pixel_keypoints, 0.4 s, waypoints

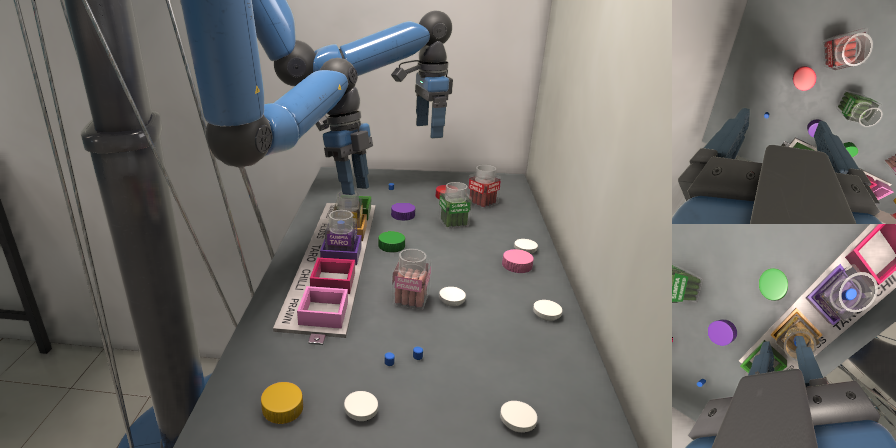R 41 -81 1105, 17 93 32, -70 34 -63, 34. L 226 -236 1267, 2 89 45, 18 44 -88, 94. Base. Camera 541, -2 -89 -45

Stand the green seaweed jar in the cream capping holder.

R509358471520436485502447485 L595278500 B500500500
